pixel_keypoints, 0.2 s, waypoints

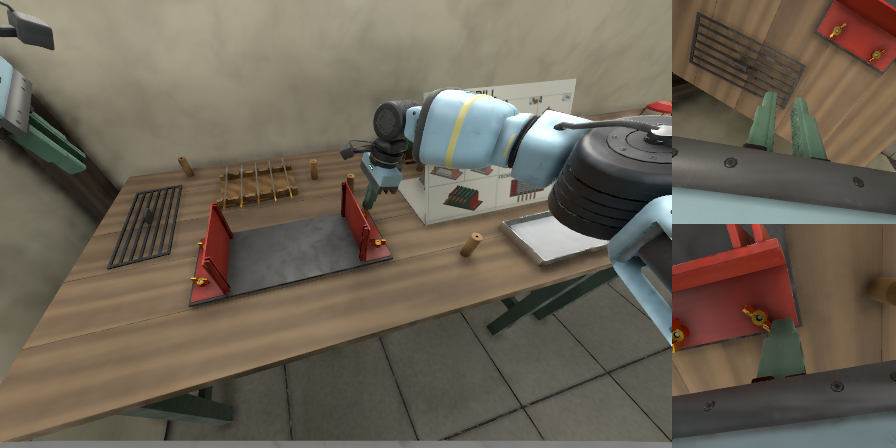R 81 -51 575, -18 71 69, -27 -71 66, 0. L -390 -96 331, -1 48 88, 50 76 -41, 16. Base. Head 0 47. Camera 423, 0 -69 -73

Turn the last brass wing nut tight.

R553410483538477486534470486 L127269500 B500500500 E499499
